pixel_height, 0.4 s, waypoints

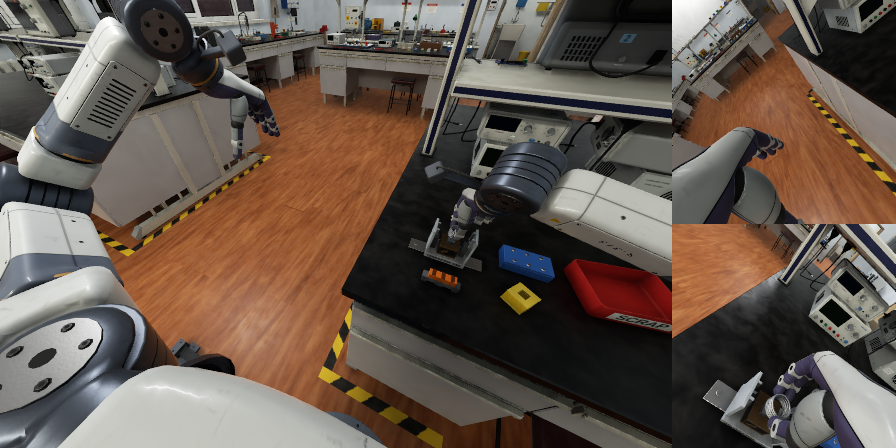R 270 356 347, 0 100 0, 44 0 90, 23, tips 14 27 124, 24 64 125, 7 65 125, -10 40 59, -21 40 54. L -168 207 465, 0 100 0, -44 0 -90, 96, tips 15 12 123, 21 -106 124, 4 -106 125, -13 -107 122, -28 -104 102. Base. Camera 449, 0 70 72, 100 0 0

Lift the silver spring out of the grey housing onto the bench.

R470211141500500500485t503517496i499491497m499493497r499502497l500501499 L256140242
